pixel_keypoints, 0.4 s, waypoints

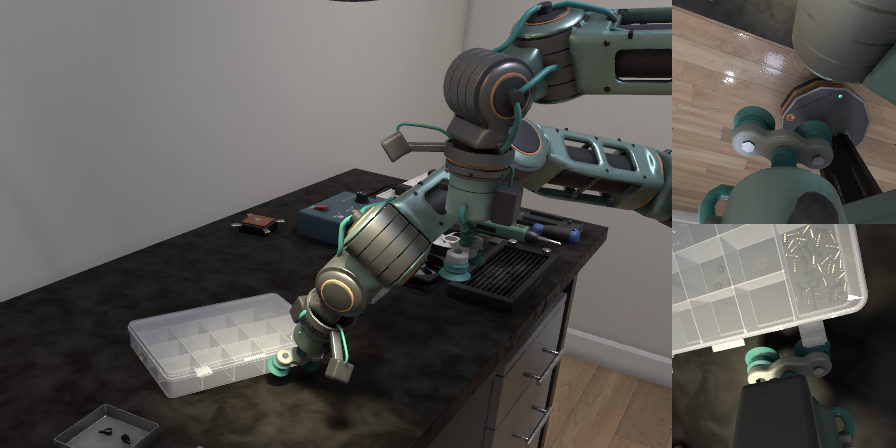R -58 192 1019, -40 65 64, 83 -3 55, 40. L 134 46 784, -7 93 36, 47 -28 84, 40. Camera 1297, 7 -94 -34

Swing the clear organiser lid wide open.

R494568475434624490472615491 L641400499634549499616578499
